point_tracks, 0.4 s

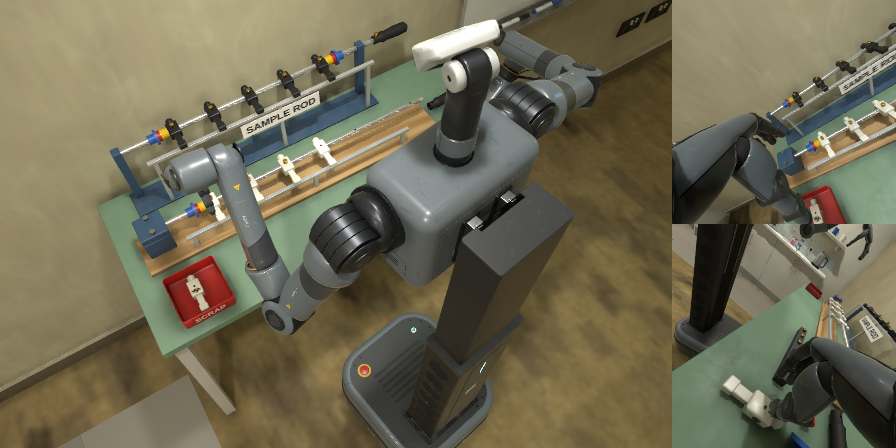R 464 -326 1729, 4 54 84, -83 49 -27, 33, tips 17 23 124, 26 71 125, 6 72 125, -13 40 66. L -312 -71 1262, 4 53 85, 63 65 -43, 96, tips 17 13 122, 29 -106 123, 6 -107 125, -18 -107 121. Base. Camera 1390, -4 -53 -85
0: (493.6, 88.0, 1.628)
1: (492.4, 113.2, 1.736)
2: (479.4, 120.6, 1.722)
3: (0.017, 0.023, 0.124)
4: (0.026, 0.071, 0.125)
5: (0.006, 0.072, 0.125)
6: (-0.013, 0.040, 0.066)
10: (181.3, 158.0, 1.161)
11: (209.7, 208.0, 1.237)
12: (182.8, 175.7, 1.287)
13: (0.017, 0.013, 0.122)
14: (0.029, -0.106, 0.123)
15: (0.006, -0.107, 0.125)
16: (-0.018, -0.107, 0.121)
base: (0.000, 0.000, 0.000)

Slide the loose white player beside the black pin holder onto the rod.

0: (499.1, 86.8, 1.632)
1: (497.4, 112.0, 1.740)
2: (484.6, 119.4, 1.726)
3: (0.017, 0.022, 0.124)
10: (181.2, 158.0, 1.161)
11: (209.6, 207.9, 1.237)
12: (182.7, 175.7, 1.288)
